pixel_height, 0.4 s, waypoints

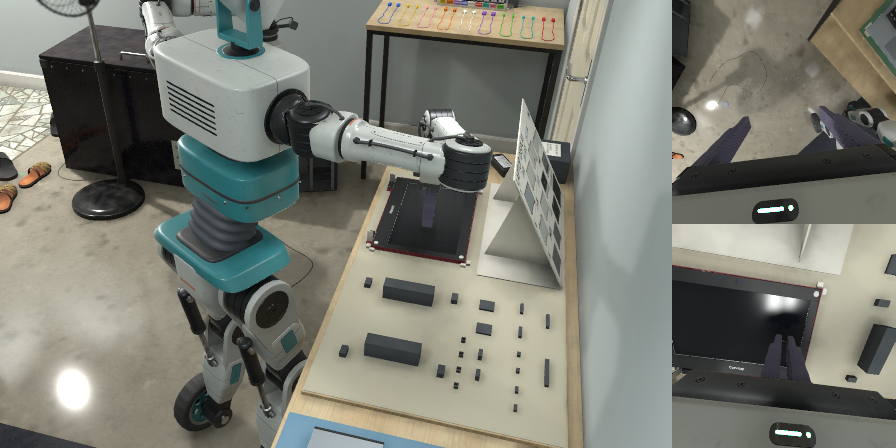R 236 922 1326, 0 100 -1, -27 0 -96, 10. L -190 854 1903, 0 100 0, 57 0 -82, 128. Base. Camera 1003, 1 58 82, 100 -1 0

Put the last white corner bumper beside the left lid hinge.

R414187080501500500498 L268090149500500500500
